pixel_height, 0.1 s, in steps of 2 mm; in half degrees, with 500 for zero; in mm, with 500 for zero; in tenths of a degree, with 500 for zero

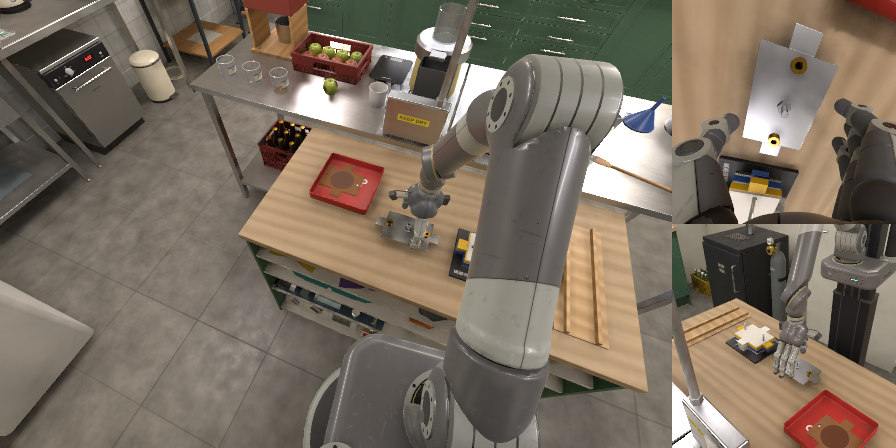R 252 802 529, 0 100 1, 15 -1 99, 146, tips 0 -74 176, 30 75 178, 0 95 176, -30 86 179. Base. Camera 1730, 0 83 55, 100 0 0

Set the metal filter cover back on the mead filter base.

R413224461500500500499t500501500i500501500m500500500r500494501 B500500500
